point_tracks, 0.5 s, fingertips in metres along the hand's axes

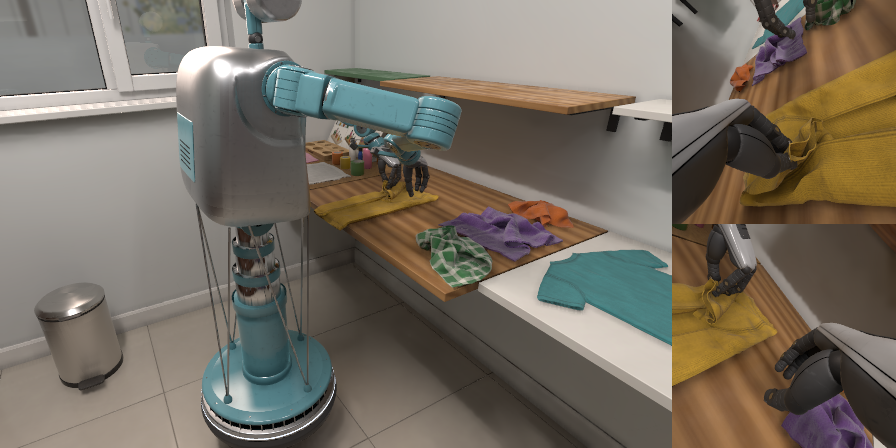R 243 -105 1299, 8 88 48, 64 -41 65, 26, tips 15 26 124, 21 67 125, 4 68 125. L 189 -141 1512, 2 91 41, -84 -20 50, 0, tips 13 -41 124, 22 -50 125, 3 -50 126. Base. Camera 1328, -2 -91 -41
0: (414.4, 151.7, 1.242)
1: (410.1, 191.7, 1.284)
2: (417.9, 186.3, 1.314)
3 thumb: (0.015, 0.026, 0.124)
4 index: (0.021, 0.067, 0.125)
5 middle: (0.004, 0.068, 0.125)
10: (388.7, 150.9, 1.462)
11: (385.2, 183.3, 1.517)
12: (390.2, 184.2, 1.507)
13 thumb: (0.013, -0.041, 0.124)
14 index: (0.022, -0.050, 0.125)
15 middle: (0.003, -0.050, 0.126)
base: (0.000, 0.000, 0.000)

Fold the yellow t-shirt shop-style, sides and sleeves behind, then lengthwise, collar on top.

0: (414.4, 151.6, 1.243)
1: (410.1, 191.6, 1.285)
2: (417.9, 186.3, 1.314)
3 thumb: (0.015, 0.026, 0.125)
10: (393.0, 148.9, 1.450)
11: (388.5, 181.4, 1.505)
12: (393.7, 182.4, 1.496)
13 thumb: (0.020, -0.078, 0.103)
14 index: (0.018, -0.024, 0.111)
15 middle: (0.005, -0.036, 0.117)
